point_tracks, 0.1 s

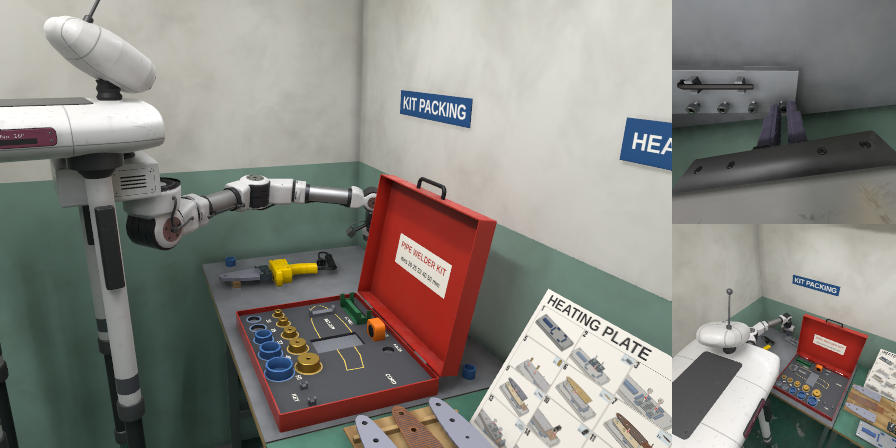R 146 126 1694, 15 91 39, -47 -28 84, 10. Base. Camera 676, 1 -95 -30
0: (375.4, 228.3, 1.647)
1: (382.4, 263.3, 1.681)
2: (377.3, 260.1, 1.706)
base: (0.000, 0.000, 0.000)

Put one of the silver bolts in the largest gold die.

0: (374.9, 221.0, 1.638)
1: (381.0, 255.7, 1.676)
2: (377.6, 253.7, 1.693)
